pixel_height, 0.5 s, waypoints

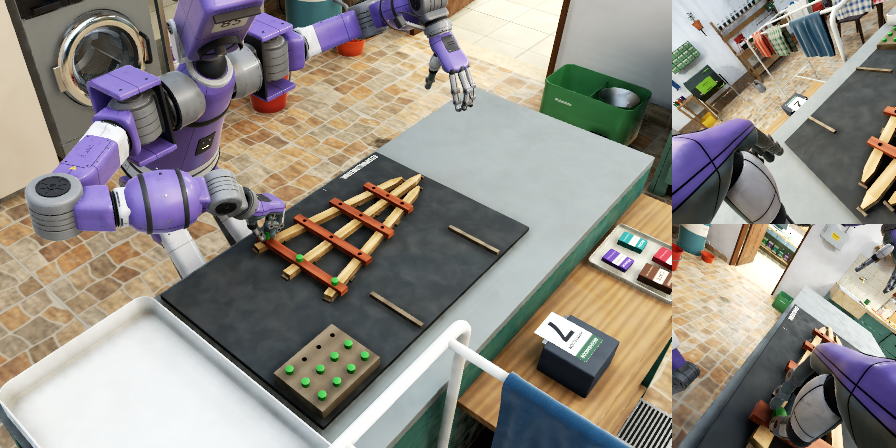R -155 955 1077, 2 100 5, 67 -5 74, 5, tips 16 36 124, 24 55 126, 6 57 125, -10 43 55. L 252 777 1363, 0 100 0, -54 0 84, 96, tips 15 12 123, 21 -106 124, 4 -106 125, -13 -107 122. Base. Camera 1007, 0 65 76, 100 0 0

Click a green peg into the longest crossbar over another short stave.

R265235044500500500495t501505498i499497499m499498499r500499501 L443095229 B500500500
